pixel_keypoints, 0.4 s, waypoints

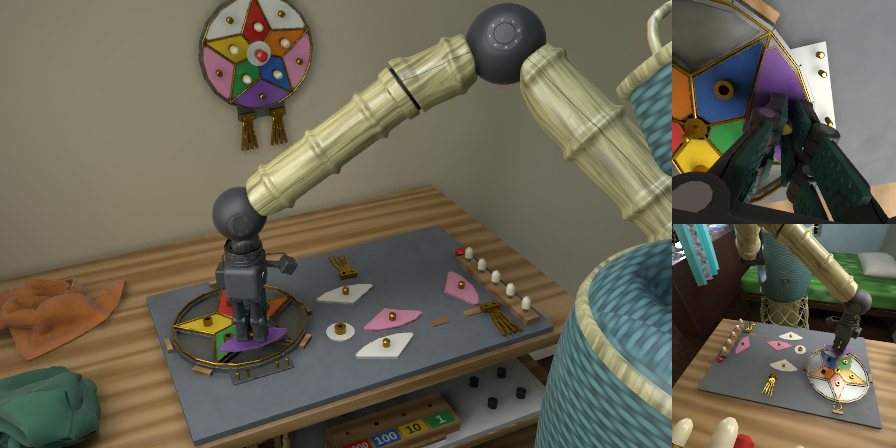R -147 186 1243, 3 88 48, -11 48 -87, 7. Camera 1626, -3 -87 -49

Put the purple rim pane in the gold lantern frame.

R411575503417655500415665505
